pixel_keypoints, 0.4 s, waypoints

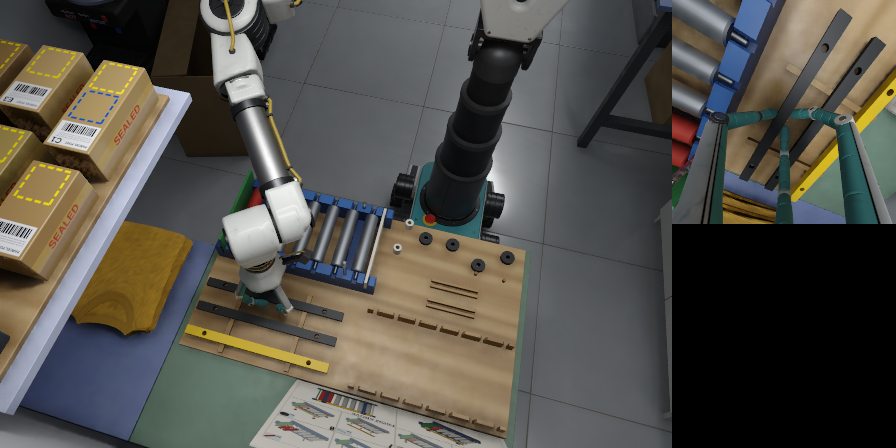R -130 160 1016, 2 49 87, -28 84 -47, 22, tips 0 -18 199, 14 9 199, -15 9 199. Base. Camera 1765, -2 -49 -87

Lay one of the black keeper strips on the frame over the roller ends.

R425563456436592457432610464t500504499i498498499m502498499
